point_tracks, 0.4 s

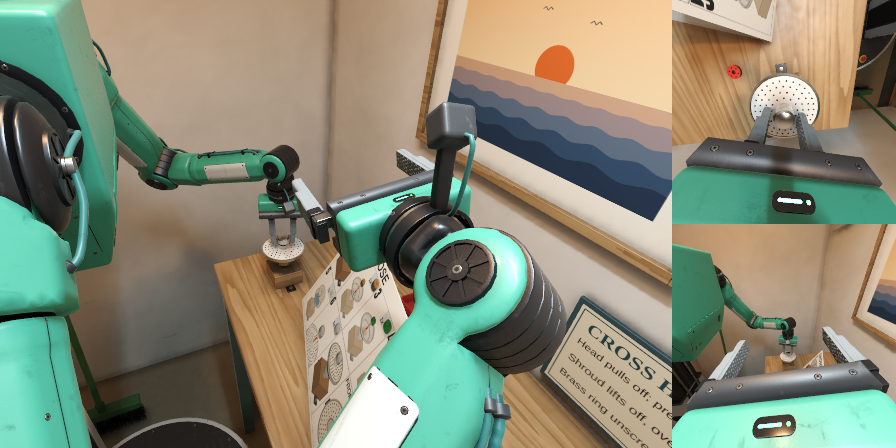R 20 -51 400, -35 -47 81, 93 -30 23, 110. L -137 35 979, -4 83 55, -99 4 -13, 38. Base. Camera 1571, 5 -83 -55
0: (412.6, 230.2, 0.303)
1: (295.6, 192.3, 0.385)
2: (408.1, 159.2, 0.415)
10: (280.5, 196.2, 0.912)
11: (271.0, 237.1, 0.975)
12: (293.6, 236.1, 0.982)
base: (0.000, 0.000, 0.000)

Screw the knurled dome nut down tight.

0: (412.7, 230.4, 0.303)
1: (295.6, 192.4, 0.385)
2: (408.2, 159.3, 0.415)
10: (280.2, 196.5, 0.912)
11: (273.9, 237.7, 0.974)
12: (290.6, 236.0, 0.983)
